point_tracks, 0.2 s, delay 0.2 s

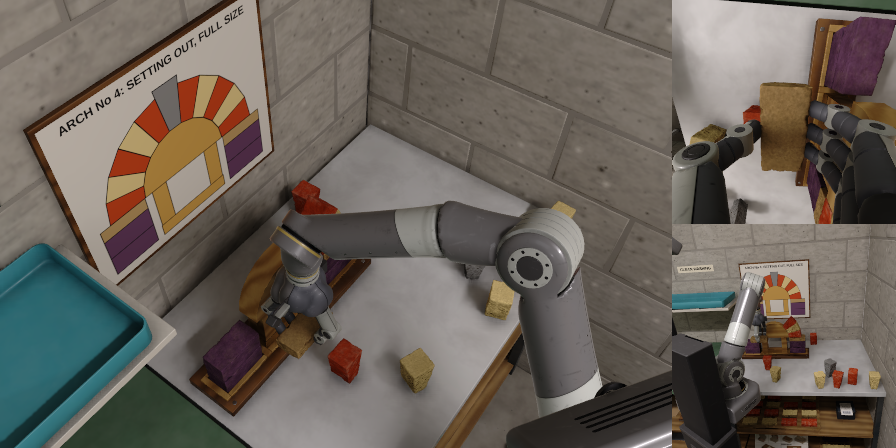R -62 202 1342, -2 64 77, -80 -47 37, 50, tips 0 -38 175, 30 36 178, 0 36 178, -30 36 178. Base. Camera 1376, -1 -64 -77
0: (302.4, 290.5, 1.250)
1: (317.7, 333.8, 1.329)
2: (290.0, 315.3, 1.355)
3: (0.000, -0.038, 0.175)
4: (0.030, 0.036, 0.178)
5: (0.000, 0.036, 0.178)
6: (-0.030, 0.036, 0.178)
base: (0.000, 0.000, 0.000)

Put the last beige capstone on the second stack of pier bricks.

0: (252.5, 307.4, 1.227)
1: (267.2, 349.0, 1.308)
2: (245.8, 333.9, 1.329)
3: (0.000, -0.016, 0.169)
4: (0.030, 0.024, 0.176)
5: (0.000, 0.024, 0.175)
6: (-0.030, 0.023, 0.175)
